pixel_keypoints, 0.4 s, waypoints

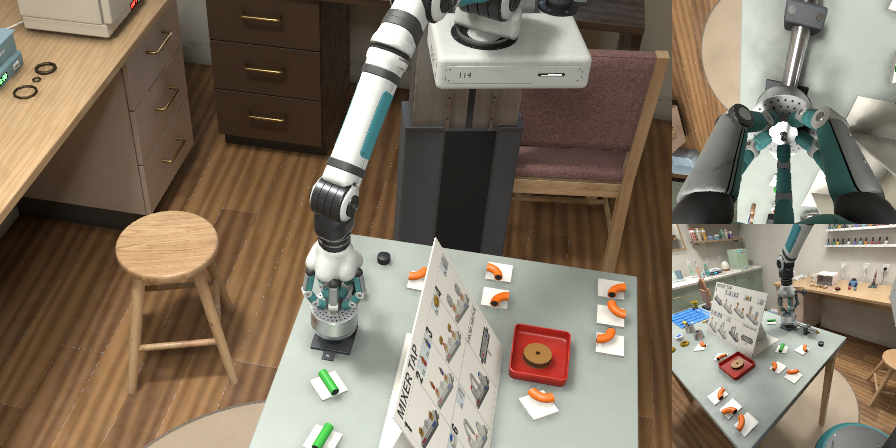R -3 147 1860, 0 76 65, 56 54 -63, 30, tips 0 -24 146, 21 -8 146, 13 18 146, -14 18 146, -22 -8 146. Base. Camera 1419, 0 -76 -65

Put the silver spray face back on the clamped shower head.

R497544500489598502507626498t500494499i505499500m503505500r496504500l494499499 B500500500
